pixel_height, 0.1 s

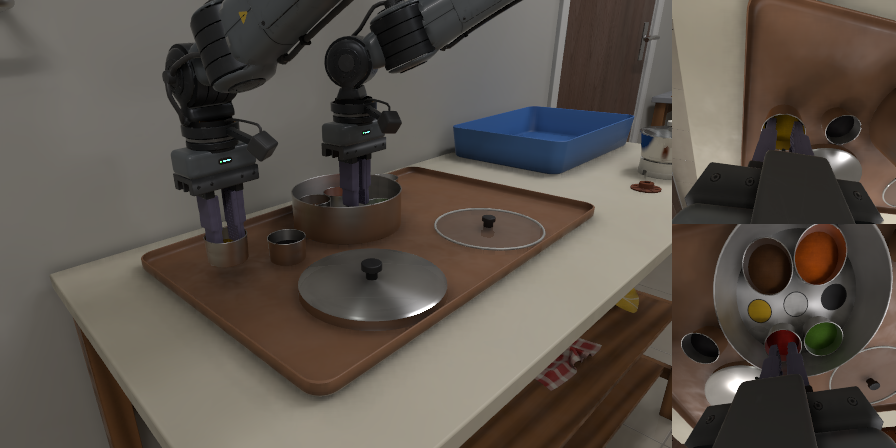R 22 253 740, 0 100 -1, 73 1 68, 13. L -158 251 594, 0 100 0, 73 0 69, 23. Base. Camera 326, -1 37 93, 100 4 0

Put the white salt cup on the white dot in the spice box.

R359173103500500500500 L234203113500500500501 B500500500
